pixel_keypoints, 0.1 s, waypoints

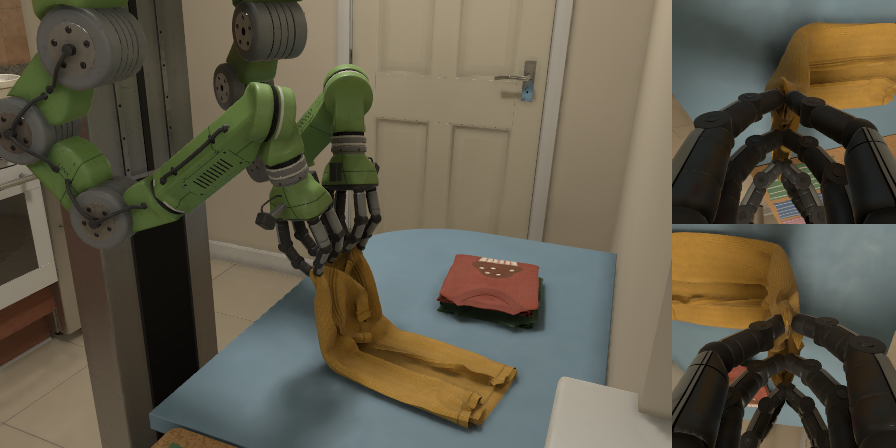R -24 59 967, 29 85 44, -82 -2 57, 1, tips 18 -4 148, 18 13 147, -18 5 147, -18 -5 147. L 25 31 1037, 2 100 6, 82 2 -57, 0, tips 18 8 148, 18 -8 148, -18 -6 147, -18 4 148. Base. Camera 574, 0 -93 -36

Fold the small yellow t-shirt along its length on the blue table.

R478443473503545476494544473t500515492i500479491m500479490r500521489 L528408476534516476524515476t501471481i500542470m500538472r500460470 B500500500
